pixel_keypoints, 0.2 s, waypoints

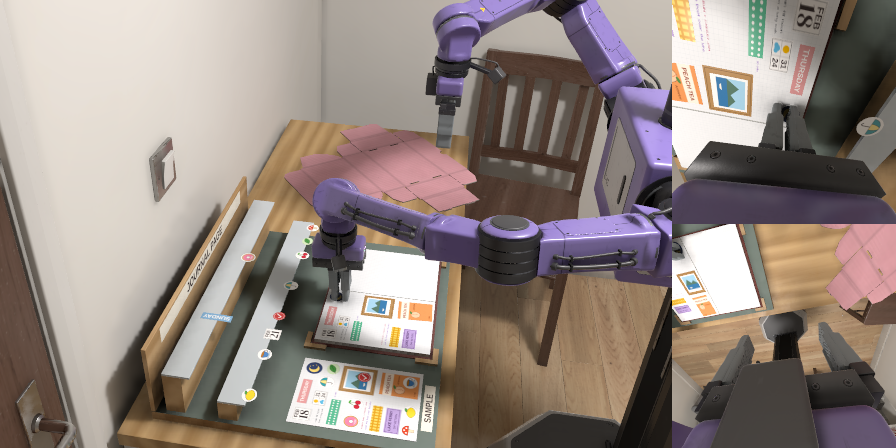R 221 -190 1450, -2 84 55, 18 -54 82, 94. L 9 133 1394, 3 84 54, -98 -7 17, 10. Base. Camera 919, 2 -84 -55

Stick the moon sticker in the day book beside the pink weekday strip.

R614275500 L504522499497597499515599498
